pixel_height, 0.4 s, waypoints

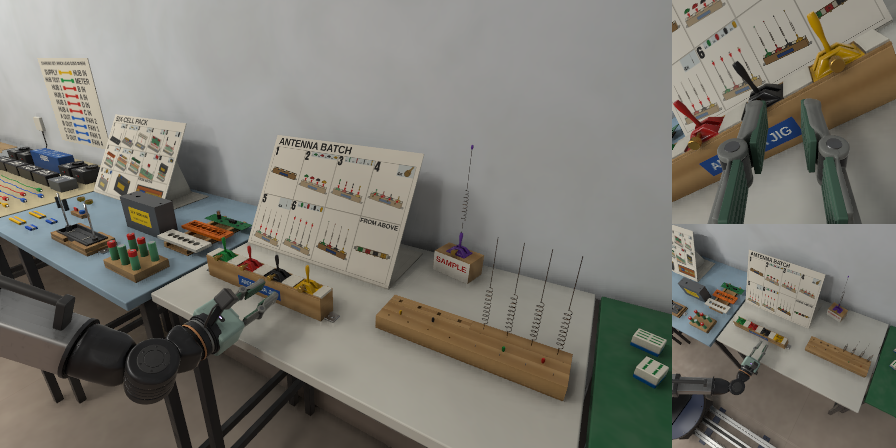R -144 414 612, 56 0 83, 72 49 -48, 24. Base. Camera 476, -1 41 91, 100 2 0

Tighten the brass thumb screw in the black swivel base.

R257284062468500451500 B500500500
